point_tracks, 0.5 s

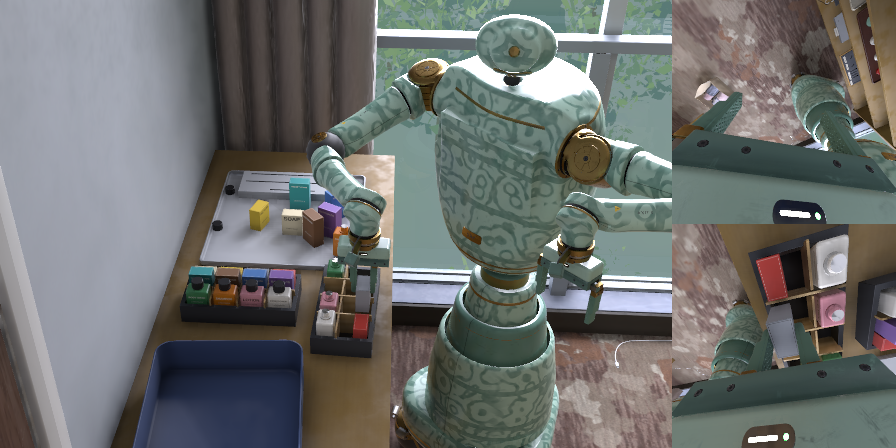R 61 138 1960, 0 82 57, -99 -6 9, 30. L 458 156 1764, 0 82 57, -65 -43 62, 110. Base. Camera 1352, 0 -82 -57
0: (363.3, 241.2, 1.892)
1: (373.7, 285.7, 1.958)
2: (351.2, 284.2, 1.962)
10: (572.9, 253.0, 1.696)
11: (537.9, 285.6, 1.805)
12: (590.8, 317.2, 1.724)
base: (0.000, 0.000, 0.000)

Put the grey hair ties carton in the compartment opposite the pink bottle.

0: (363.1, 244.0, 1.895)
1: (372.8, 288.3, 1.962)
2: (351.6, 286.8, 1.966)
